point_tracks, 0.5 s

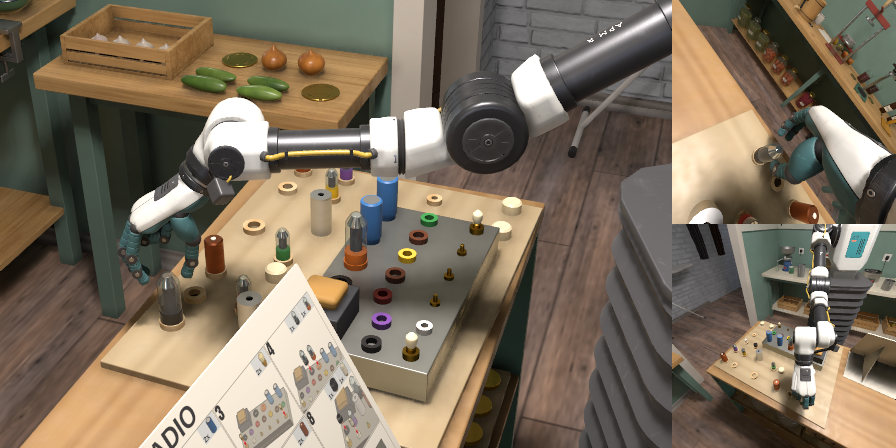R -228 62 1364, 0 84 54, -100 5 -7, 41, tips 15 19 124, 24 75 126, 6 75 125, -10 40 66, -21 39 59. Base. Camera 882, 0 -85 -53
0: (155.2, 192.2, 1.300)
1: (187.1, 268.2, 1.366)
2: (141.1, 270.7, 1.362)
3: (0.015, 0.019, 0.124)
4: (0.024, 0.075, 0.126)
5: (0.006, 0.075, 0.125)
6: (-0.010, 0.040, 0.066)
7: (-0.021, 0.039, 0.059)
base: (0.000, 0.000, 0.000)

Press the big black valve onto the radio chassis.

0: (156.6, 208.3, 1.312)
1: (183.5, 283.0, 1.378)
2: (147.2, 285.0, 1.375)
3: (0.015, 0.025, 0.124)
4: (0.024, 0.066, 0.126)
5: (0.006, 0.068, 0.125)
